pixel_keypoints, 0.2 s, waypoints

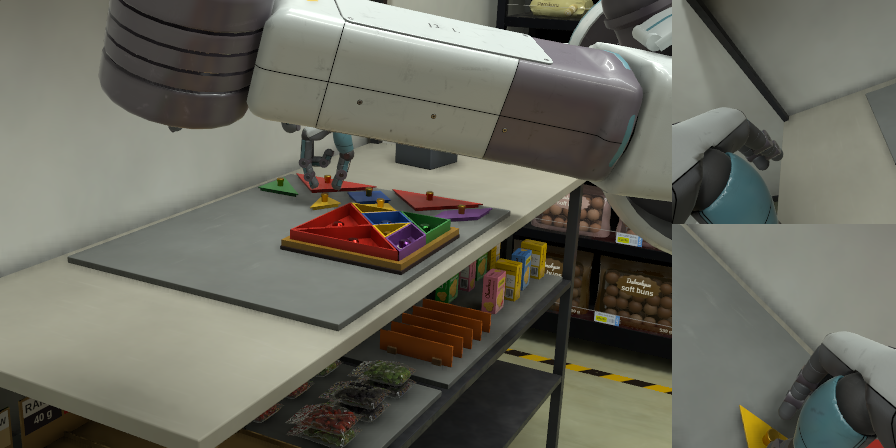R -22 -90 1918, -2 95 30, -98 -7 17, 12, tips 21 35 154, 23 81 155, 9 55 92. L -128 -135 1183, -1 96 30, 99 6 -16, 119, tips 22 14 152, 30 -130 154, 6 -130 154. Camera 549, 2 -96 -30

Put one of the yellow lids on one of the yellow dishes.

R489355502494442502482440501t500500500i500500500m500500499 L396195500
